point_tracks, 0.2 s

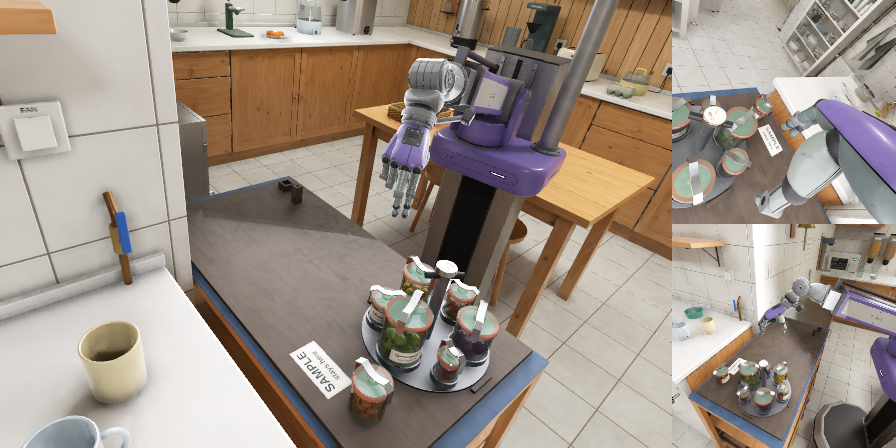R 132 -47 799, -11 84 54, -32 48 -82, 84, tips 15 -3 122, 24 96 121, 6 97 123, -8 32 78, -18 32 70. Base. Camera 674, 11 -83 -54
0: (418.4, 138.3, 0.735)
1: (409.3, 186.8, 0.841)
2: (399.2, 210.5, 0.756)
3: (0.015, -0.003, 0.122)
4: (0.024, 0.096, 0.121)
5: (0.006, 0.097, 0.123)
6: (-0.008, 0.032, 0.078)
7: (-0.018, 0.032, 0.070)
base: (0.000, 0.000, 0.000)

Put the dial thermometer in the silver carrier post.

0: (417.1, 137.1, 0.735)
1: (408.1, 185.6, 0.842)
2: (397.8, 209.2, 0.758)
3: (0.015, -0.002, 0.122)
4: (0.024, 0.096, 0.122)
